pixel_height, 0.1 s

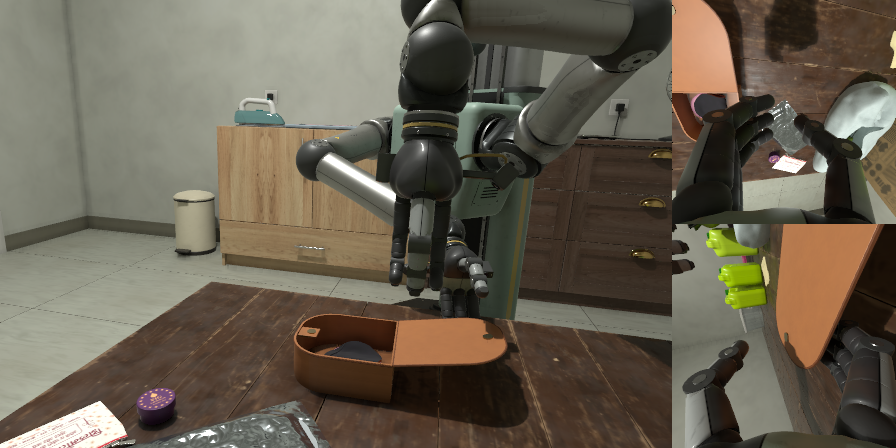R 222 278 606, -2 31 -95, 2 95 31, 84, tips 0 -52 145, 23 50 147, 0 50 147, -23 50 147. L 94 160 445, -5 98 -18, -20 -19 -96, 23, tips 0 21 145, 23 -20 147, 0 -20 147, -23 -19 147. Camera 379, 1 23 97, 100 -3 0

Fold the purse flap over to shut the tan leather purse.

R473314101500500500501t500500500i500501500m500501500r500501500 L433274232498500500506t500504500i500496500m500496500r500496500
